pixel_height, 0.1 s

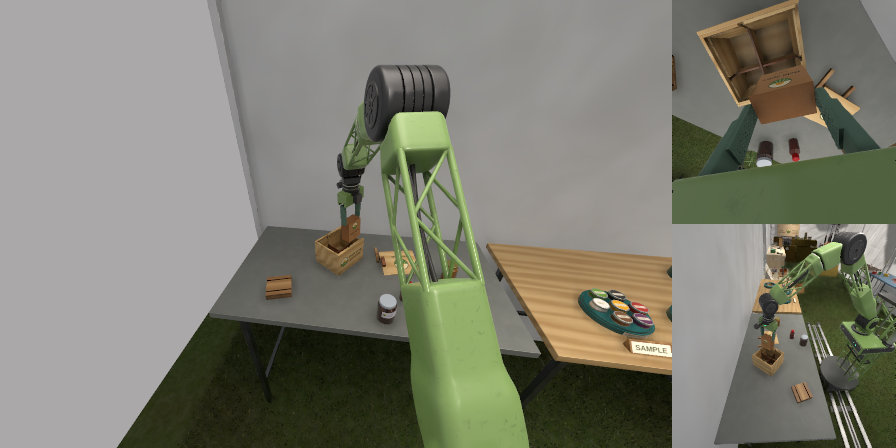R 64 545 884, 4 100 4, 68 -5 73, 77. Base. Camera 775, 0 54 84, 100 0 0

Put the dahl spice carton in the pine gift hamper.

R350219223500500500499 B500500500
